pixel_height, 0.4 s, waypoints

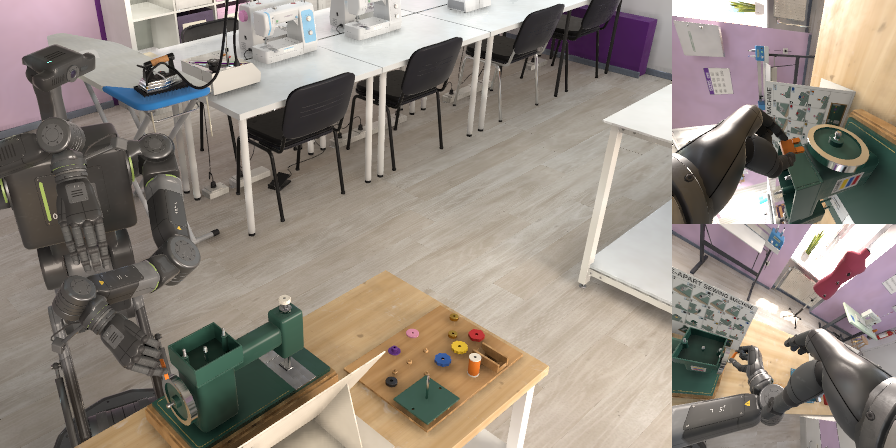R -469 744 1128, 0 100 0, 42 0 -91, 96, tips 15 -12 123, 21 106 124, 4 106 125, -13 107 122, -28 104 102. L -374 1006 1083, 66 70 29, -43 4 90, 10, tips 15 -31 124, 15 -65 125, 7 -45 63, -10 -43 56, -22 -42 51. Base. Camera 1280, 0 52 85, 100 1 0

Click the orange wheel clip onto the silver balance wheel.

R096247536500500500500t500500500 L163382227500472508490t504470486i506529487m500501501r500500500l500500500 B500500500
